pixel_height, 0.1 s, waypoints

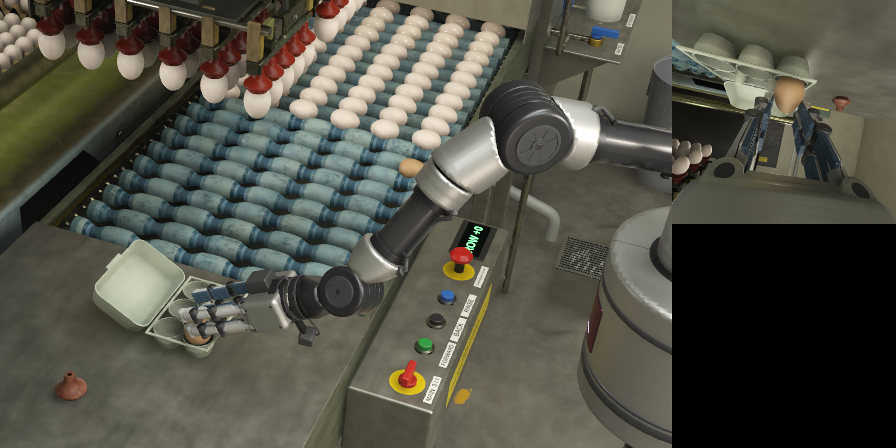R -118 1094 1300, -83 47 30, -34 0 -94, 36. Camera 1177, 4 58 82, 100 -8 0

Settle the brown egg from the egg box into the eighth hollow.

R202287130500501500498
